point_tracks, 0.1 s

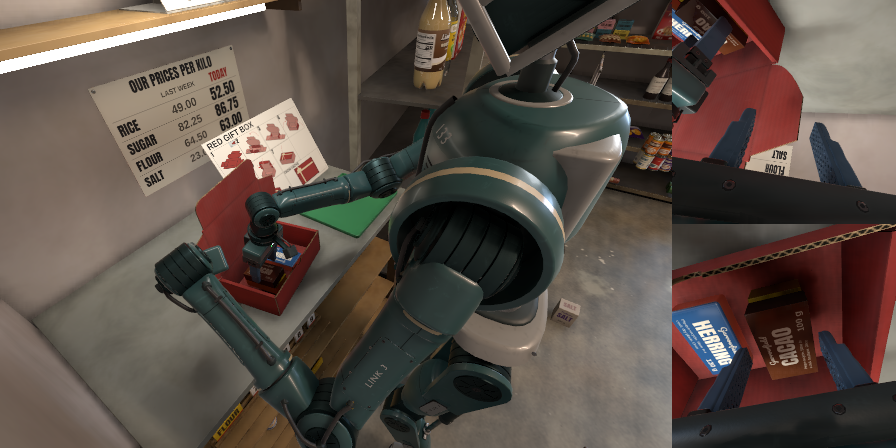R -187 112 844, -14 69 71, -37 63 -68, 68. L -282 93 667, -30 13 95, -88 34 -32, 56. Base. Camera 698, -5 -75 -66
0: (262.4, 235.7, 0.758)
1: (271.9, 254.2, 0.874)
2: (254.2, 278.5, 0.814)
10: (191.2, 268.0, 0.554)
11: (179.5, 275.2, 0.655)
12: (216.8, 260.9, 0.679)
base: (0.000, 0.000, 0.000)

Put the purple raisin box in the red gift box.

0: (265.5, 216.8, 0.750)
1: (275.3, 237.8, 0.866)
2: (256.7, 261.1, 0.807)
10: (191.2, 268.0, 0.554)
11: (179.5, 275.1, 0.655)
12: (216.8, 260.8, 0.680)
